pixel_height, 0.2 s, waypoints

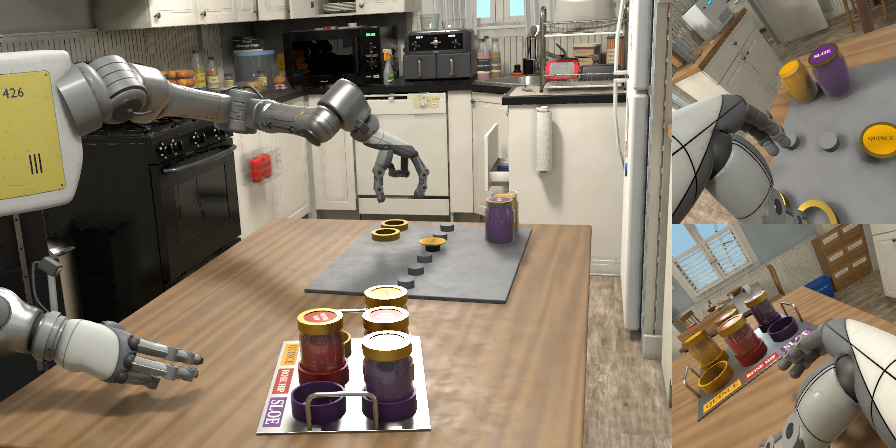R -249 439 1018, 67 47 58, 65 0 -76, 75, tips 11 5 134, 26 97 136, 7 97 136, -11 44 71. L 116 377 1672, 2 100 0, -94 2 -33, 69, tips 12 -8 134, 26 -94 136, 7 -94 136, -11 -43 71. Base. Camera 484, -1 25 97, 100 6 0

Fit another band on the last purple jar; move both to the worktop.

R172356045500501500500t500500500i500500500m500500500r500500500 L383208073500501502501t500500500i500500500m500500500r500500500 B500500500
